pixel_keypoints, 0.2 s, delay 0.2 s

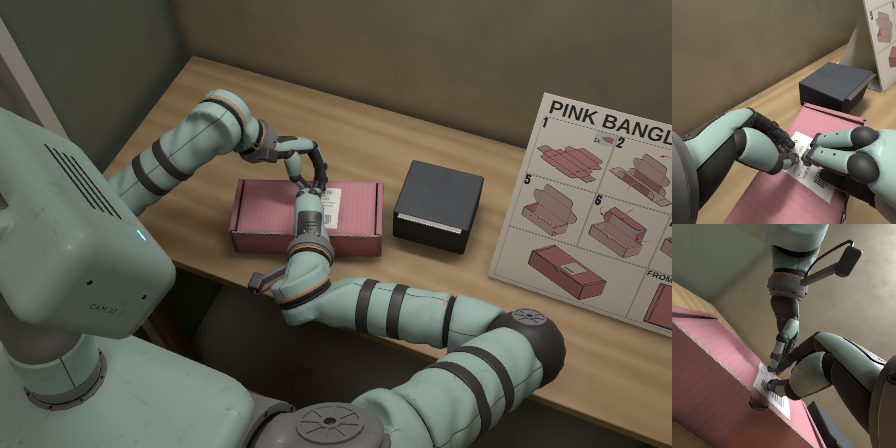R -37 -25 1076, 8 -12 99, 2 -99 -12, 6, tips 13 26 105, 13 53 105, 5 37 62. L -33 -57 1101, 36 81 47, -62 58 -53, 6, tips 13 -30 104, 18 -49 105, 4 -48 105. Base. Camera 1743, -5 -55 -83

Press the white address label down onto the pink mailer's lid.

R466491506476493505476465505t500500500i500500500m500500500 L450351506471458503486439508t500500500m498477506 B500500500
